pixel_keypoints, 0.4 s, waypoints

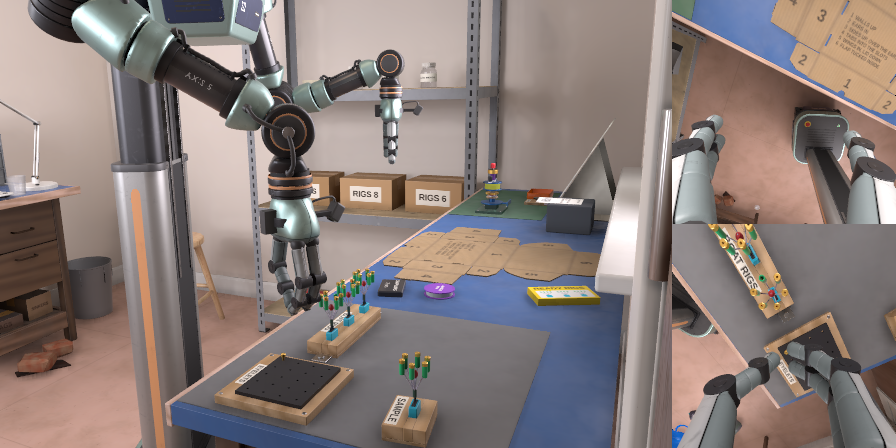R -57 105 847, 2 97 22, 60 17 -78, 8, tips 0 -13 146, 12 12 147, -12 12 147. L 147 -183 1607, 3 97 22, -6 22 -97, 126, tips 0 75 145, 12 -74 147, -12 -74 147. Base. Camera 389, -3 -97 -22

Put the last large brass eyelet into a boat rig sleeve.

R446559500448676500453685501t500500500i500500500m500500500 L554327500554401500553391500 B500500500
